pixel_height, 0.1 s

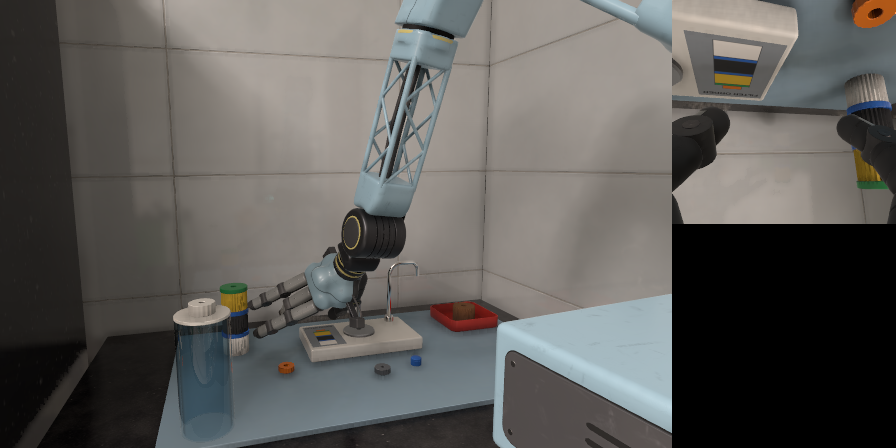R -52 307 881, -40 70 59, -86 -8 -50, 82, tips 0 -54 176, 30 124 157, 0 52 178, -30 122 159. Camera 415, 0 13 99, 100 1 0

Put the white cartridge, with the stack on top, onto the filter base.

R284319097500493500501t500500500i500500500m500500500r500503497
